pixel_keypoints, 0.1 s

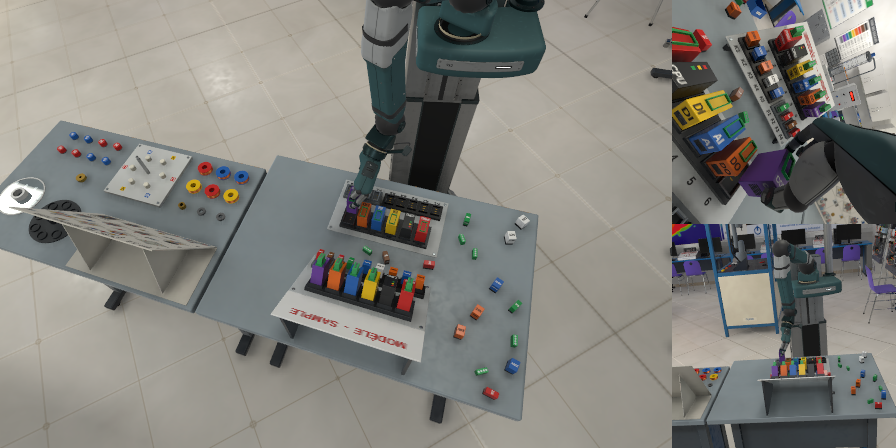R 53 -78 1112, -33 40 86, -26 83 -49, 32, tips 14 14 124, 16 77 126, 7 45 63. Base. Camera 1044, -5 -51 -86

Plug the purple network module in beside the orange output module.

R530437527516459521512473528t504523496i502478495m500501500 B500500500
